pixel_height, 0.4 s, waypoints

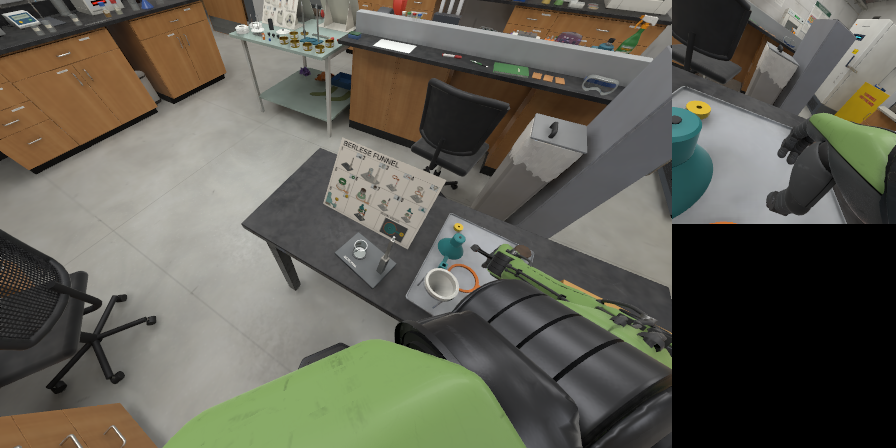R 562 747 351, 11 98 14, 81 -17 56, 46, tips 15 17 124, 24 78 125, 6 77 125, -10 40 66. Base. Camera 805, 0 83 56, 100 0 0

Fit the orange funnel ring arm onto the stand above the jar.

R499273071505468545499t500500500i500500500m500500500r500500500 B500500500
